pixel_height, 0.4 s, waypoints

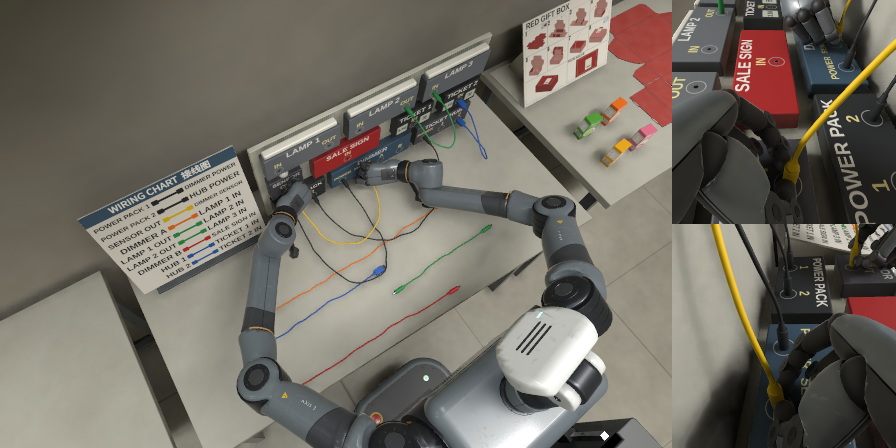R 85 1232 765, -45 62 65, -89 -23 -40, 0, tips 17 34 109, 25 55 109, 6 45 64, -14 43 56. L -125 1126 640, -39 60 70, -76 22 -61, 1, tips 18 -31 109, 24 -53 109, 6 -45 63, -14 -43 56. Base. Camera 1279, 0 90 43, 100 0 0

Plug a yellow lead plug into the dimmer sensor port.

R362170046500500500500t506526482i498479484m500500500r500499500 L288188150491500514499t506474484i498522483m500500500r500501501 B500500500
